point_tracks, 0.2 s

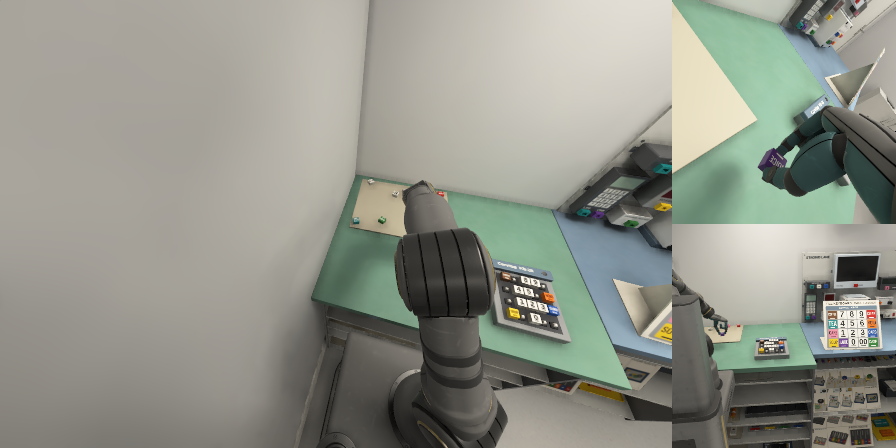R 300 49 677, -1 63 78, 100 3 -1, 8, tips 13 25 104, 13 53 105, 6 38 53. Base. Camera 638, 0 -64 -77
0: (450.5, 212.9, 0.584)
1: (429.7, 239.2, 0.677)
2: (438.9, 239.5, 0.677)
3: (0.013, 0.025, 0.104)
4: (0.013, 0.053, 0.105)
5: (0.006, 0.038, 0.053)
base: (0.000, 0.000, 0.000)

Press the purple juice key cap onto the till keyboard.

0: (477.8, 229.4, 0.549)
1: (453.4, 253.6, 0.645)
2: (460.7, 256.6, 0.639)
3: (0.017, 0.056, 0.089)
4: (0.019, 0.022, 0.089)
5: (0.006, 0.037, 0.053)
